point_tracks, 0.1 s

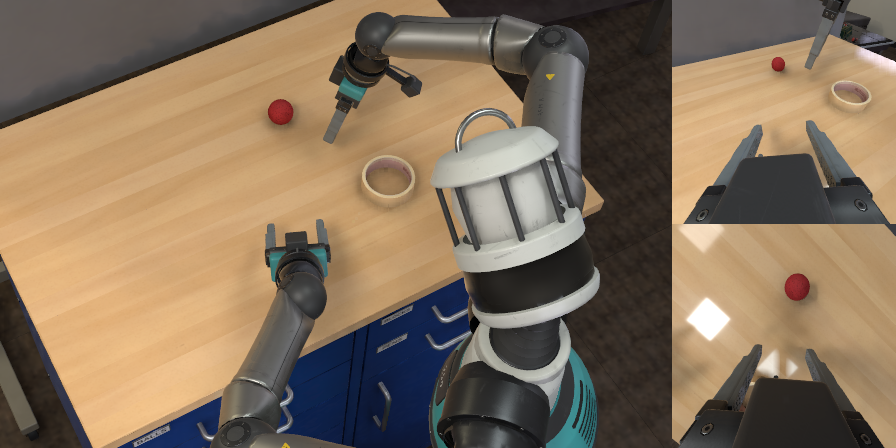R 4 -172 1850, -26 47 85, 37 -76 53, 64. L -62 8 1735, -7 -40 91, 100 -9 3, 64. Camera 1521, 4 -55 -83
0: (357.5, 77.0, 1.749)
1: (328.1, 137.2, 1.828)
2: (346.9, 101.1, 1.872)
10: (297.6, 262.0, 1.625)
11: (321.8, 225.9, 1.736)
12: (267.7, 230.8, 1.733)

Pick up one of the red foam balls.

0: (330.5, 68.7, 1.758)
1: (299.6, 126.6, 1.839)
2: (321.3, 91.7, 1.883)
10: (297.4, 262.0, 1.626)
11: (321.7, 225.9, 1.736)
12: (267.6, 230.7, 1.734)
